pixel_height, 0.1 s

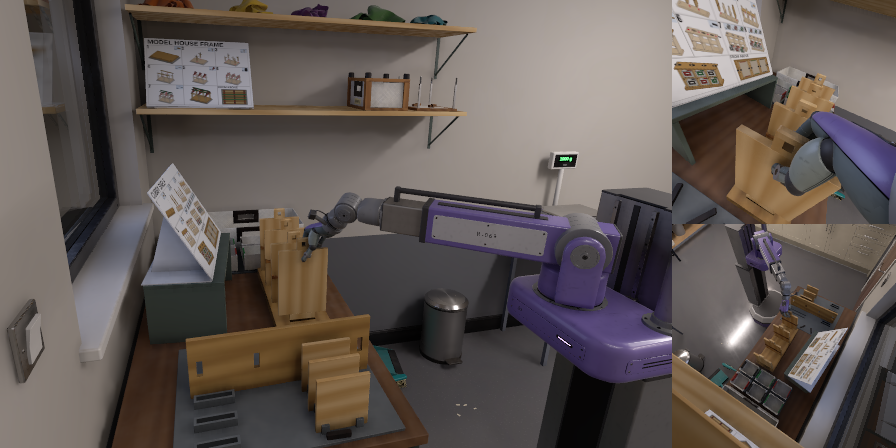R -83 513 1247, -37 92 -11, -37 -3 93, 7, tips 15 37 122, 20 59 122, 4 58 123, -13 56 119, -27 66 107. Base. Camera 757, 1 31 95, 100 -3 0

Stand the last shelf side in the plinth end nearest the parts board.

R302255245500500500493t500519491i499491497m500494497r501498500l500500500 B500500500
